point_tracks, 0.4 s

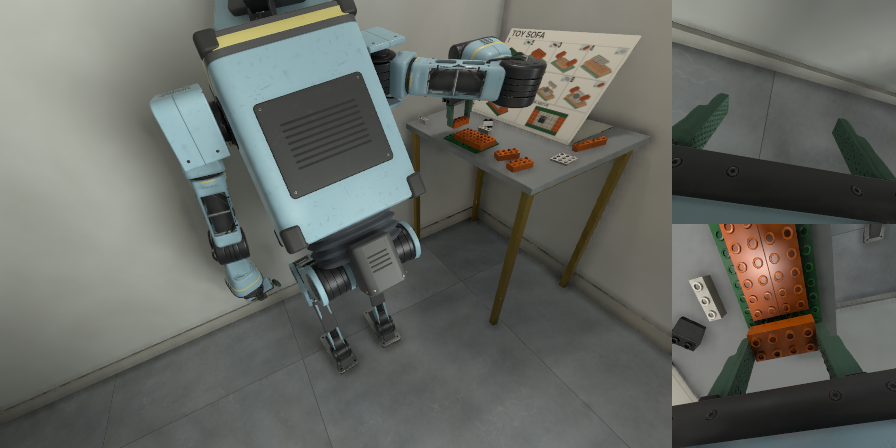R 436 -372 1071, 18 75 63, -90 39 -20, 62. L -308 300 1342, 14 29 95, 86 -51 3, 110. Base. Camera 1251, -18 -76 -63
0: (460.1, 83.3, 0.996)
1: (466.9, 114.9, 1.079)
2: (447.9, 122.2, 1.063)
10: (255.6, 287.9, 1.228)
11: (278.6, 282.7, 1.344)
12: (253.4, 297.8, 1.339)
base: (0.000, 0.000, 0.000)

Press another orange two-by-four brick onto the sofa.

0: (459.6, 90.6, 1.013)
1: (464.9, 121.8, 1.096)
2: (448.5, 128.1, 1.080)
